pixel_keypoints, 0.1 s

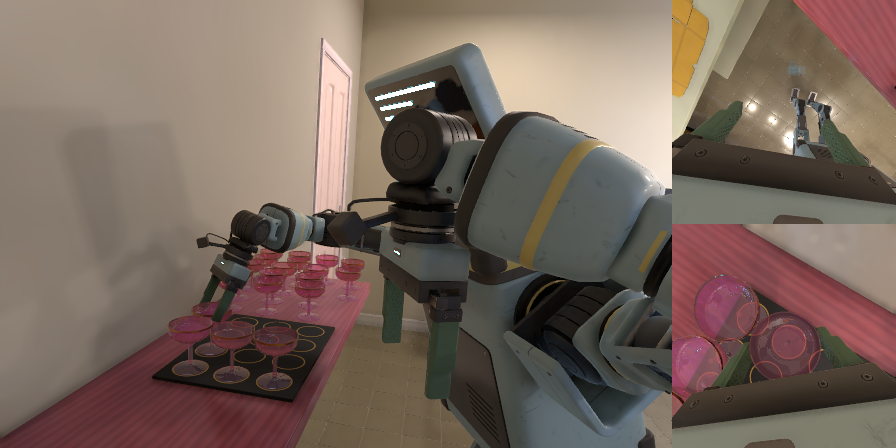R -287 196 1024, -42 90 -10, -53 -16 83, 89. L 77 133 454, -6 99 14, -22 -15 96, 110. Base. Camera 465, 6 -99 -14

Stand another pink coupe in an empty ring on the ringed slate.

R398556501381638504368617498 L584521500
